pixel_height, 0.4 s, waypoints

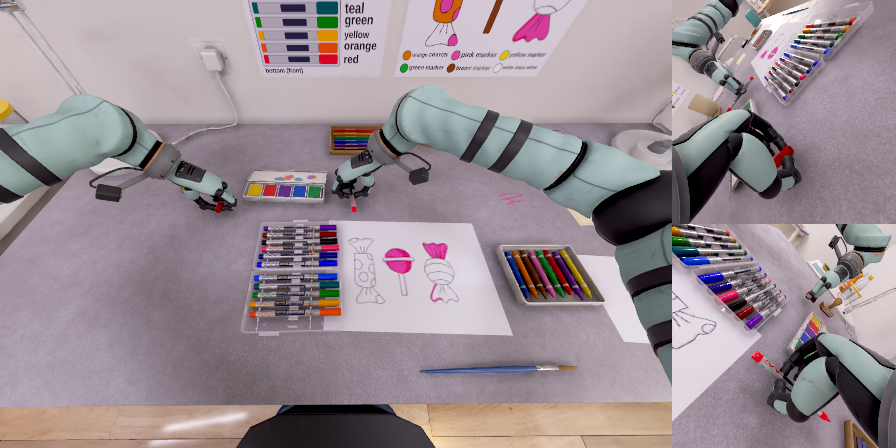R 33 372 314, 0 100 0, -100 0 0, 0, tips 15 29 90, 16 47 91, 5 36 57. L -236 373 280, -1 100 0, -100 -1 0, 1, tips 15 -28 89, 16 -48 91, 6 -37 57. Base. Head 0 33. Camera 388, 0 84 55, 100 0 0

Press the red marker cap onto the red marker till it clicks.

R315205042500500500501t501506498i500495498m500501496 L202195052500480500499t500495498i501504498m500499496 B500500500
